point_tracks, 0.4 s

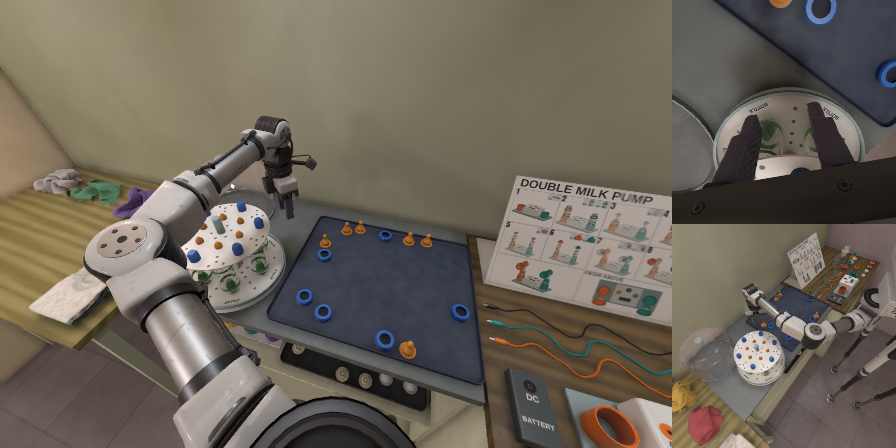R -143 -40 712, 0 75 66, 52 56 -64, 42. Base. Camera 627, 0 -75 -66
0: (278.9, 171.8, 0.633)
1: (281.0, 203.4, 0.732)
2: (289.5, 214.7, 0.692)
base: (0.000, 0.000, 0.000)

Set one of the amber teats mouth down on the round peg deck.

0: (309.1, 186.2, 0.692)
1: (306.1, 213.9, 0.790)
2: (317.7, 223.9, 0.754)
